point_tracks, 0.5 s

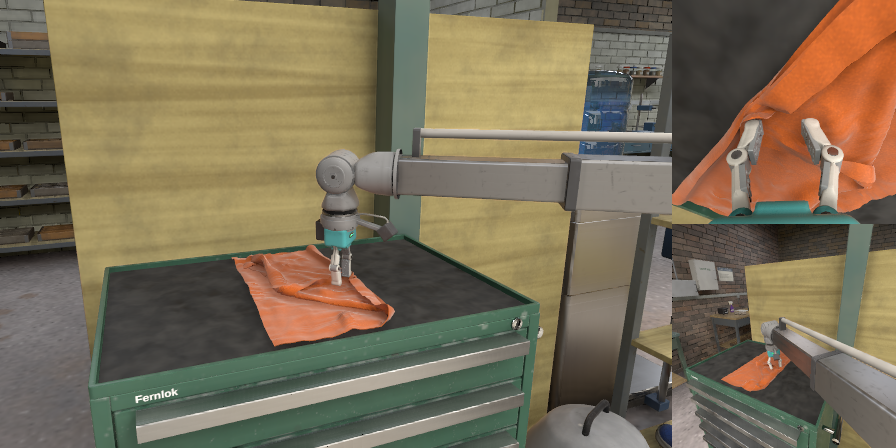R 10 96 926, 2 95 32, -40 30 -87, 36. Camera 1306, 0 -97 -25
0: (339.0, 212.6, 0.888)
1: (346.1, 269.3, 0.950)
2: (334.1, 281.1, 0.901)

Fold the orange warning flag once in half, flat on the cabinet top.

0: (339.1, 197.9, 0.881)
1: (346.2, 255.8, 0.944)
2: (334.1, 267.2, 0.894)
